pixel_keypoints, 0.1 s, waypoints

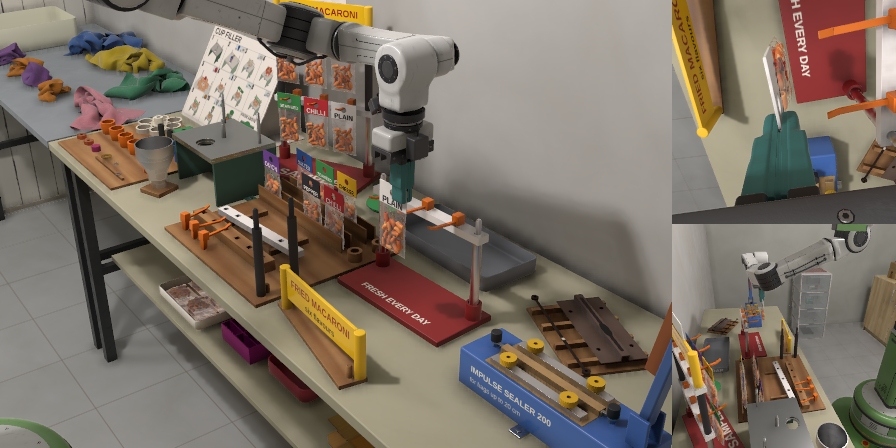R 111 -51 1428, 2 89 45, 79 -29 53, 1. Base. Camera 882, -2 -89 -46

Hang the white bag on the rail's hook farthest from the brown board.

R591401503585500505592496502 B500501500
